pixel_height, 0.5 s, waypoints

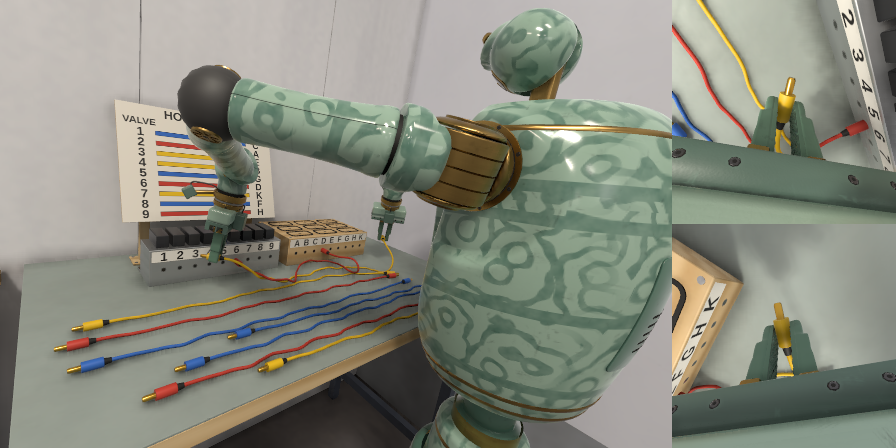R 211 279 1113, 2 96 27, 100 0 -6, 15. L -238 278 711, -16 99 0, -4 -1 100, 15. Base. Camera 378, 3 23 97, 99 -15 0

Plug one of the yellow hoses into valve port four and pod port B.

R361237100500459501485 L217253101500543500485 B500500500
